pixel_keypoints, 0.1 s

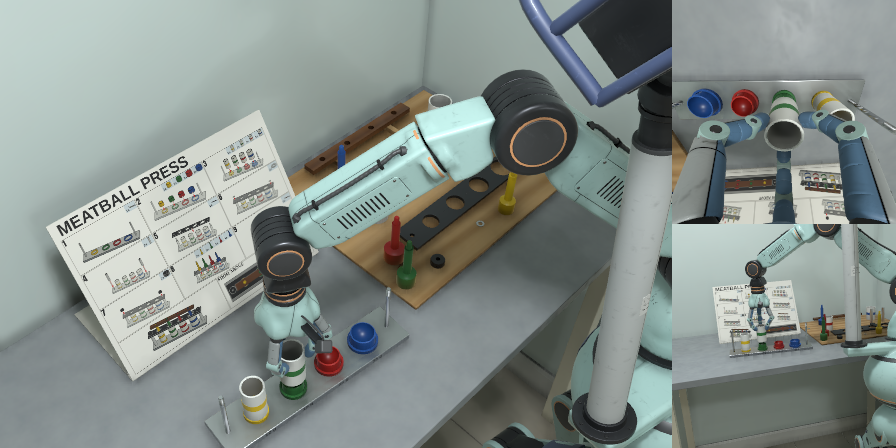R -70 199 1205, 1 69 72, -99 10 -9, 37, tips 0 -26 146, 24 13 146, -22 13 146. Base. Camera 1128, 0 -69 -73

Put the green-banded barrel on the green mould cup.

R450621505467689504441694505t500516494i480489490m520489490
